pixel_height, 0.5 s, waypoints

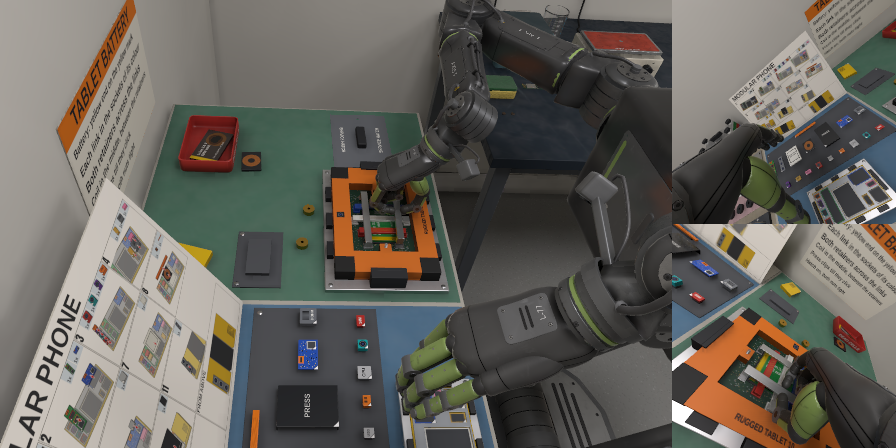R 155 683 679, 7 100 -4, -100 7 -2, 2, tips 18 34 106, 19 57 108, 7 44 63, -10 41 57, -21 39 53. L 158 462 244, 0 100 0, 100 0 3, 96, tips 15 12 123, 21 -106 124, 4 -106 125, -13 -107 122, -28 -104 102. Base. Camera 710, 5 73 69, 100 -7 0

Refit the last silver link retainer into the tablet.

R395214023500498500498t500505497i501494497m500500501r500500500l500501500 L467376247500500500500 B500500500
